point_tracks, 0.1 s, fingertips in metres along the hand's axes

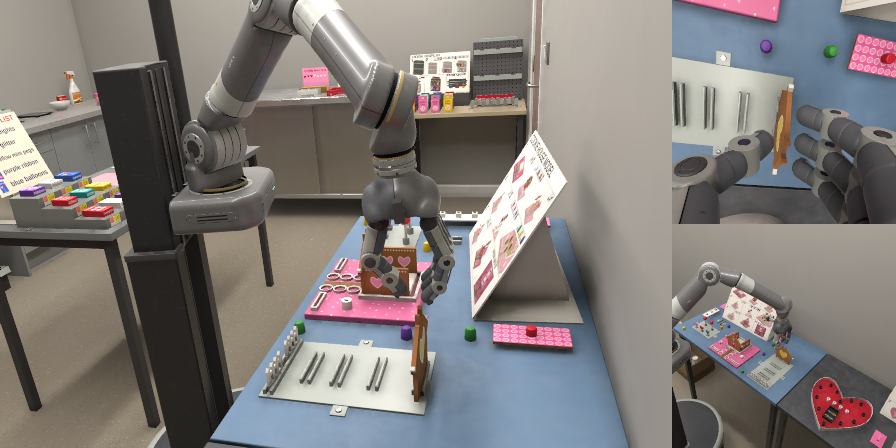R 118 88 849, 18 93 33, 97 -12 -20, 20, tips 0 -22 176, 30 20 178, 0 21 178, -30 21 178. Base. Camera 546, -9 -93 -34
0: (400.8, 207.4, 0.809)
1: (399.2, 282.1, 0.853)
2: (425.3, 279.5, 0.845)
3 thumb: (0.000, -0.022, 0.176)
4 index: (0.030, 0.020, 0.178)
5 middle: (0.000, 0.021, 0.178)
6 ring: (-0.030, 0.021, 0.178)
base: (0.000, 0.000, 0.000)

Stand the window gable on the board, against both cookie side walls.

0: (403.9, 214.9, 0.790)
1: (402.6, 291.0, 0.834)
2: (429.0, 289.5, 0.822)
3 thumb: (0.000, -0.022, 0.175)
5 middle: (0.000, 0.020, 0.178)
